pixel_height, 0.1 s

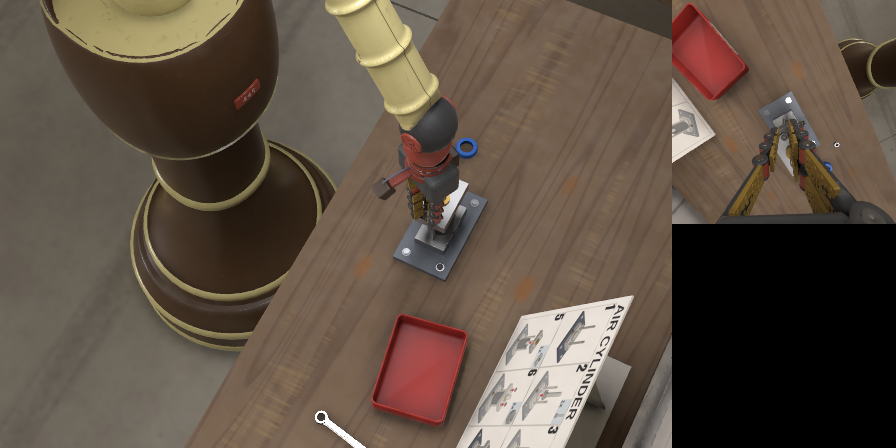R 24 1625 795, 0 100 0, -56 0 83, 15. Camera 1767, -7 90 43, 100 8 0

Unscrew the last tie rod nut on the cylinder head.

R428211142500476500494
